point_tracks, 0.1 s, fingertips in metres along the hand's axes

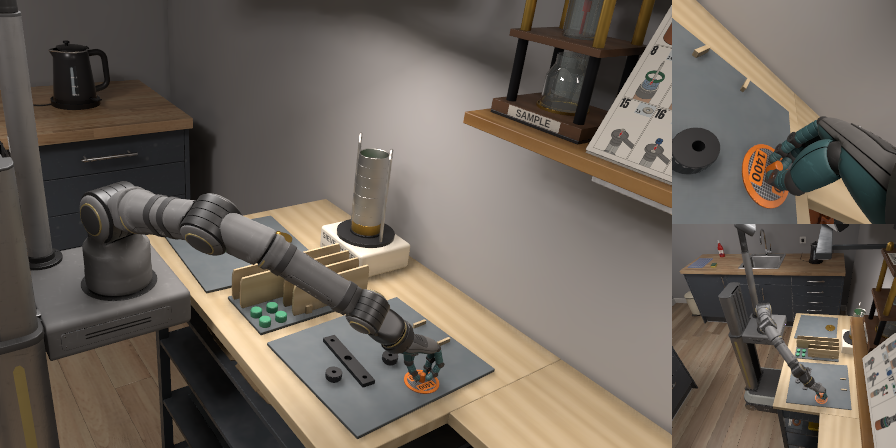R 169 294 1243, 8 88 47, 96 -19 19, 7, tips 13 28 105, 20 47 106, 6 49 105. Base. Camera 1663, 8 -89 -44
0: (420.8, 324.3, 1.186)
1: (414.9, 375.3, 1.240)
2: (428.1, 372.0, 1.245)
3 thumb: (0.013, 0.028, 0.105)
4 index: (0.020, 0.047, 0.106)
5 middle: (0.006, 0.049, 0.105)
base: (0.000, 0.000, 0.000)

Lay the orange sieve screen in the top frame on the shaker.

0: (420.8, 324.4, 1.186)
1: (415.2, 375.4, 1.240)
2: (427.8, 372.2, 1.245)
3 thumb: (0.013, 0.027, 0.104)
4 index: (0.020, 0.047, 0.105)
5 middle: (0.006, 0.044, 0.105)
